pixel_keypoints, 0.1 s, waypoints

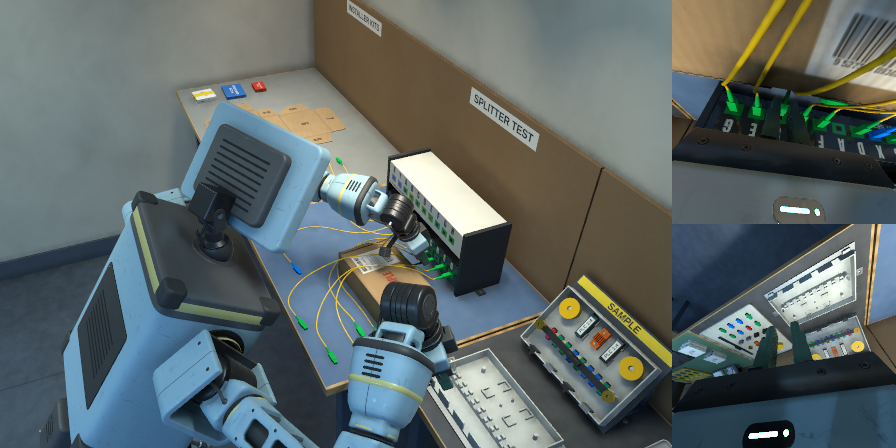R 195 275 1087, 38 70 60, -11 -61 78, 19. L 240 95 1667, 42 60 68, -39 -56 73, 11. Base. Camera 1149, 0 -80 -61

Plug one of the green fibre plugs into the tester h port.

R587667500609740500604713500 L574511501586546498590552503 B500500500
